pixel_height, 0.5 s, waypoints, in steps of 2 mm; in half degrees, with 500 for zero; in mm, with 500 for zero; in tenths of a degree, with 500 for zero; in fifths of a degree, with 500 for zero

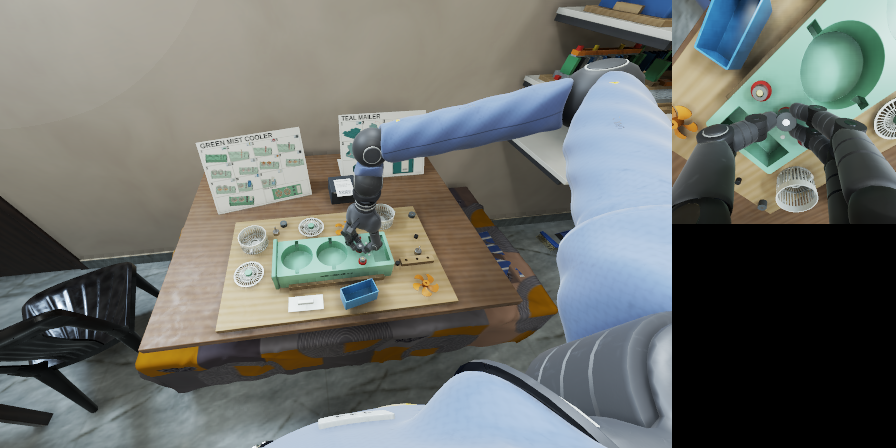R 80 679 535, 0 100 0, -79 0 61, 14, tips 0 -19 175, 15 16 177, -15 18 177. Base. Head -18 47. Camera 1593, 0 73 68, 100 0 0

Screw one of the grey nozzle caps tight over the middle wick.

R360242464500503499486t500509496i500492497m500492497 B500500500
